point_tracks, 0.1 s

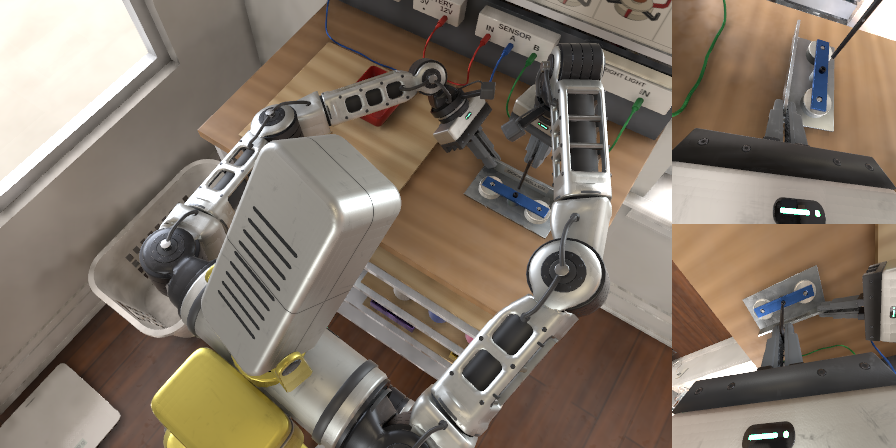R 336 -112 900, 7 48 88, -69 -61 39, 4. L 302 -126 1036, 65 68 32, -59 73 -35, 5. Base. Camera 901, -7 -47 -88
0: (554.5, 109.7, 0.795)
1: (539.8, 160.7, 0.895)
2: (527.9, 152.7, 0.905)
10: (454.3, 112.1, 0.998)
11: (487.1, 162.8, 1.032)
12: (493.3, 154.1, 1.041)
base: (0.000, 0.000, 0.000)

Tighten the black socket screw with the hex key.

0: (553.3, 111.0, 0.799)
1: (537.7, 161.0, 0.900)
2: (527.9, 154.3, 0.908)
10: (454.1, 112.1, 0.997)
11: (487.6, 161.9, 1.032)
12: (492.7, 154.9, 1.039)
